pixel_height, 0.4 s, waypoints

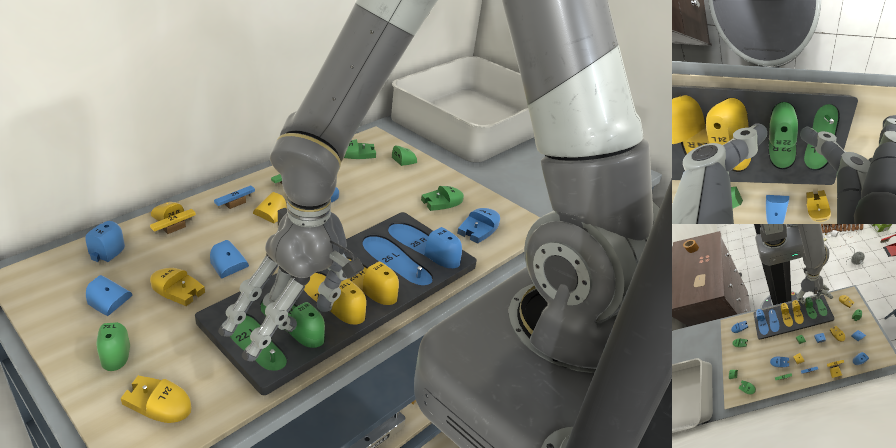R -20 699 736, 0 100 -1, -76 -1 -65, 45, tips 0 -35 176, 30 124 157, 0 33 178, -30 124 158. Base. Camera 781, 2 59 81, 100 -3 0

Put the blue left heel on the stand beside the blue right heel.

R307293112501500500499t500500500i500500500m500499500r500501500 B500500501
